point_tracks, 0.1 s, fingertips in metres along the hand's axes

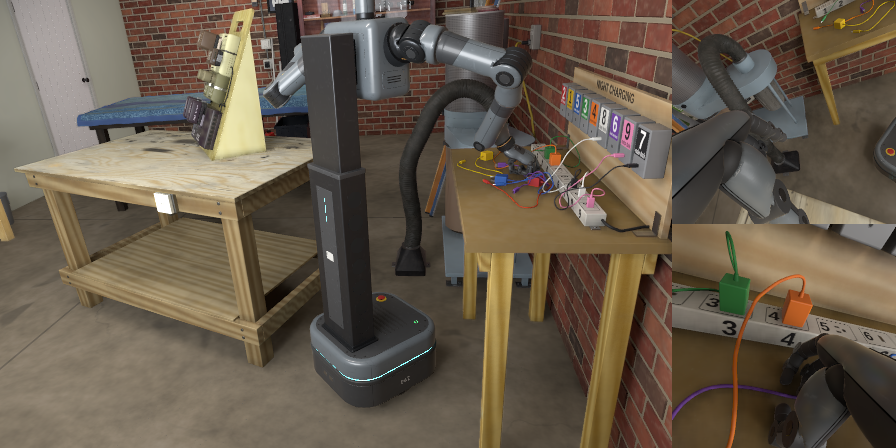R 687 -180 1767, 19 75 63, 86 18 -48, 11, tips 17 27 107, 26 66 109, 6 44 75, -13 40 66. L -51 -574 2195, -7 96 25, -97 -1 -25, 71, tips 17 13 122, 29 -104 124, 6 -44 75, -13 -40 67. Base. Camera 1438, -8 -92 -39
0: (524.0, 146.1, 1.691)
1: (517.7, 173.3, 1.774)
2: (526.5, 174.5, 1.759)
3 thumb: (0.017, 0.027, 0.107)
4 index: (0.026, 0.066, 0.109)
5 middle: (0.006, 0.044, 0.075)
6 ring: (-0.013, 0.040, 0.066)
10: (325.6, 69.6, 2.165)
11: (314.1, 96.3, 2.184)
12: (333.4, 97.8, 2.206)
13 thumb: (0.017, 0.013, 0.122)
14 index: (0.029, -0.104, 0.124)
15 middle: (0.006, -0.044, 0.075)
16 ring: (-0.013, -0.040, 0.067)
base: (0.000, 0.000, 0.000)

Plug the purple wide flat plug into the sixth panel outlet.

0: (524.0, 146.4, 1.691)
1: (518.3, 173.7, 1.773)
2: (526.0, 174.7, 1.761)
3 thumb: (0.017, 0.032, 0.107)
4 index: (0.025, 0.062, 0.109)
10: (325.6, 69.5, 2.164)
11: (314.1, 96.3, 2.184)
12: (333.4, 97.8, 2.206)
14 index: (0.029, -0.106, 0.124)
15 middle: (0.006, -0.043, 0.075)
